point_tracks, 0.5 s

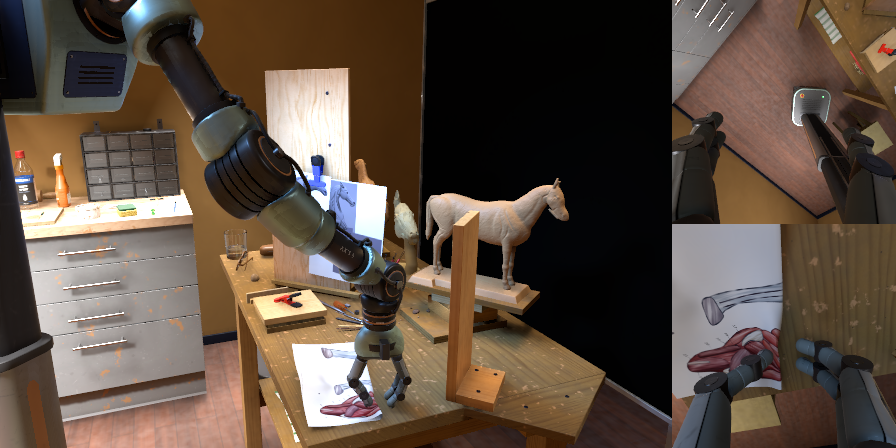R 80 321 966, 2 97 25, 98 -6 16, 24, tips 0 -20 145, 12 21 146, -12 21 146. L -686 -341 1247, 1 97 25, 90 10 -42, 126, tips 0 75 145, 12 -74 147, -12 -74 147. Camera 1353, -1 -97 -25
0: (378.3, 337.3, 0.936)
1: (366.3, 397.7, 0.962)
2: (389.5, 395.0, 0.970)
3: (0.000, -0.020, 0.145)
4: (0.012, 0.021, 0.146)
5: (-0.012, 0.021, 0.146)
10: (40.5, 27.2, 1.216)
11: (69.3, 79.9, 1.216)
12: (28.1, 81.0, 1.277)
13: (0.000, 0.075, 0.145)
14: (0.012, -0.074, 0.147)
15: (-0.012, -0.074, 0.147)

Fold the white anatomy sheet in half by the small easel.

0: (380.3, 315.6, 0.929)
1: (365.4, 377.2, 0.955)
2: (394.5, 374.0, 0.964)
3: (0.000, -0.026, 0.145)
4: (0.012, 0.025, 0.146)
5: (-0.012, 0.026, 0.146)
10: (40.4, 27.1, 1.216)
11: (69.3, 79.9, 1.216)
12: (28.1, 80.9, 1.277)
